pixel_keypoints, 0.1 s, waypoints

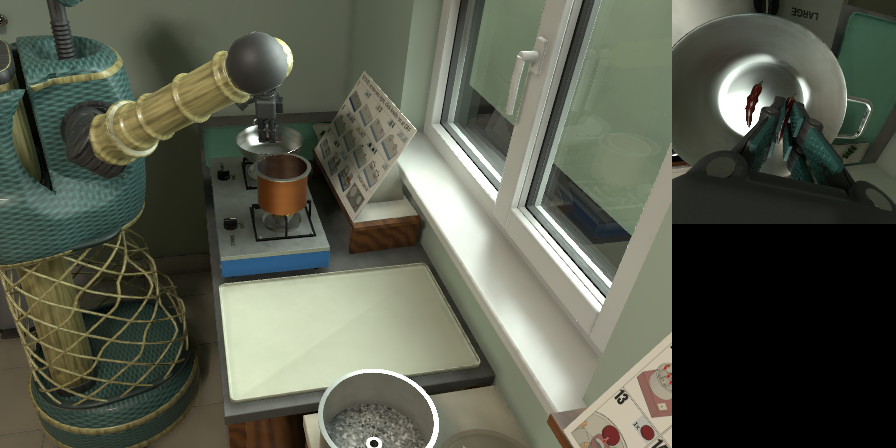R -205 -265 1756, -5 68 73, -2 -74 68, 9. Base. Camera 1006, 5 -82 -57

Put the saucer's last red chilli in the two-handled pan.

R430323504431375505431369502 B500500500
